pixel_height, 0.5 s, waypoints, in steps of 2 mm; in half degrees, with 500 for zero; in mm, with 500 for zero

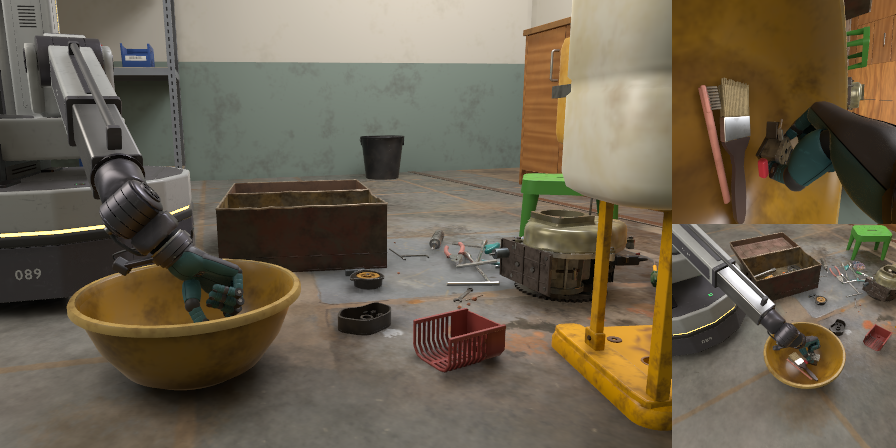R -177 317 780, 34 81 -47, 62 18 76, 10, tips 16 24 122, 16 65 122, 7 32 70, -8 29 64, -17 31 57. Camera 375, 0 19 98, 100 2 0

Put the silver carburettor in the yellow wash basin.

R224338022500500500490t502523493i502481495m500500500r500500499l500500501
